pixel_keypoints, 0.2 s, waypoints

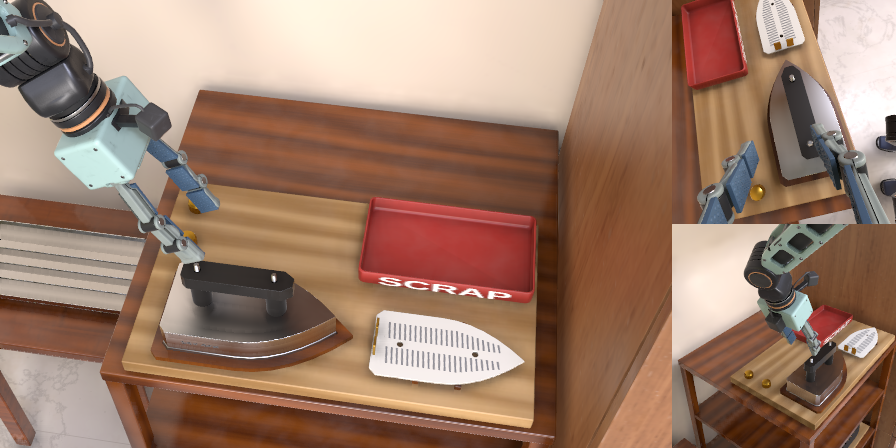R -160 -2 1032, 47 59 66, -16 79 -60, 61. Base. Camera 1751, 1 -62 -79

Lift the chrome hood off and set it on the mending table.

R295426493378485486361566487 B500500500
